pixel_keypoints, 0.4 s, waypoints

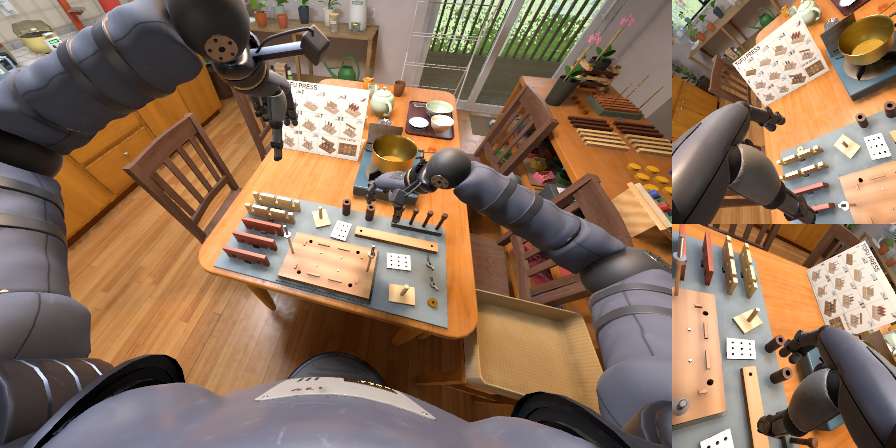R 127 -42 604, 1 60 80, -61 -63 47, 74, tips 15 2 125, 24 91 126, 7 91 125, -10 40 66, -22 39 60. L -101 -174 442, 0 59 81, -8 80 -59, 96, tips 15 12 123, 24 -105 124, 6 -106 125, -10 -40 66, -21 -39 60. Base. Camera 700, 0 -59 -81

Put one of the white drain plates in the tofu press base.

R516457717525503706503487667t500500500i500501500m500500500r500500501l500500500 L434261500t500500500i500500500m500500500r500500500l500500500
